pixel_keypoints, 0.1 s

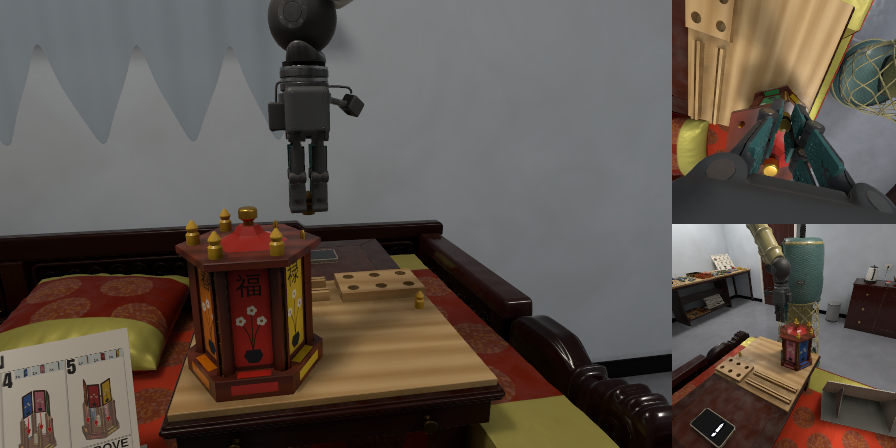R -39 -37 598, 2 97 26, 17 25 -95, 13. Base. Camera 599, -1 -97 -25

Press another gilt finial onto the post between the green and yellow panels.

R464337494465466489467472497 B500500500
